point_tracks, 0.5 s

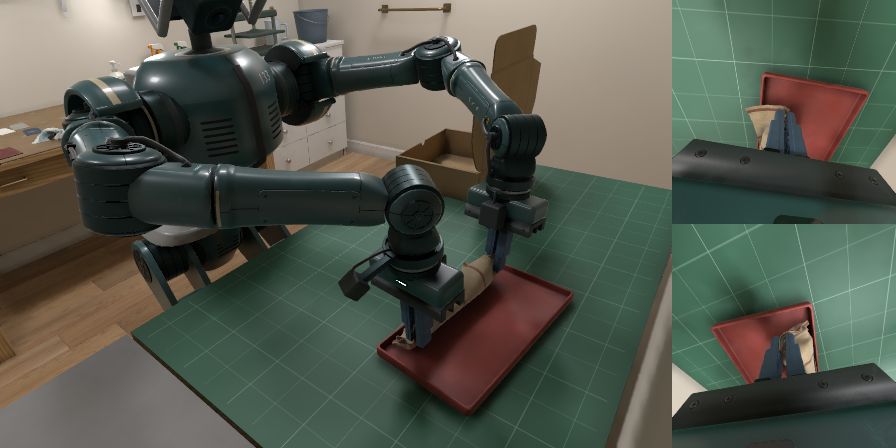R 110 146 583, 14 83 54, -67 -32 67, 7. L 262 62 715, 1 90 44, 64 33 -69, 3. Base. Camera 468, -6 -87 -49
0: (412.8, 262.3, 0.518)
1: (425.4, 337.1, 0.574)
2: (409.1, 327.2, 0.592)
10: (506.3, 192.9, 0.662)
11: (500.8, 263.6, 0.707)
12: (488.2, 258.1, 0.723)
base: (0.000, 0.000, 0.000)

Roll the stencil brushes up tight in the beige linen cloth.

0: (434.6, 275.3, 0.501)
1: (445.4, 351.1, 0.557)
2: (428.6, 340.9, 0.574)
10: (527.4, 201.6, 0.642)
11: (519.9, 273.5, 0.687)
12: (508.3, 268.5, 0.701)
